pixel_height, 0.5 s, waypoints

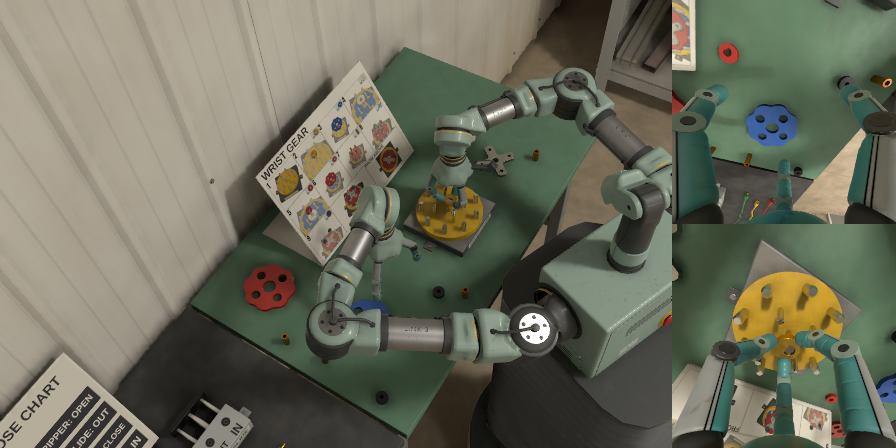R 110 1588 1138, -1 100 -1, -57 -2 -82, 26, tips 0 -18 146, 20 11 147, -20 11 147. L -56 1550 929, 0 100 0, 96 0 27, 135, tips 0 75 147, 65 -37 147, -65 -38 147. Base. Camera 1676, -9 82 56, 99 11 0

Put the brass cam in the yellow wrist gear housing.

R450203057500500500485t500507497i487495495m513495494 L383265126500500500500t500500500i500500500m500500500 B500500500
